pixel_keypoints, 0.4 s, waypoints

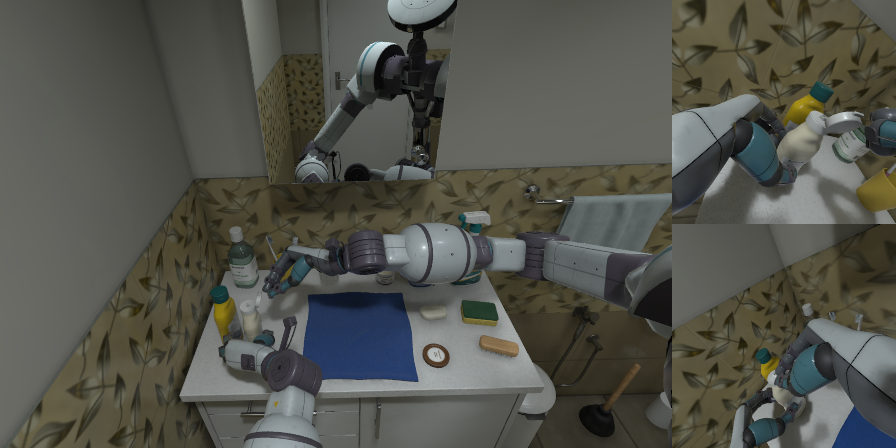R -154 157 858, -70 72 0, -50 -48 72, 0, tips 21 49 153, 30 65 154, 6 63 154. L -217 289 911, -9 -1 100, 99 -11 9, 52, tips 21 -22 154, 30 -94 155, 6 -94 155. Camera 831, -3 -83 -56

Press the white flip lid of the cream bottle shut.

R466544500435603496430592503t500503499i499498499m500501499 L408686512427659510405664511t500493500i500508500m500508500
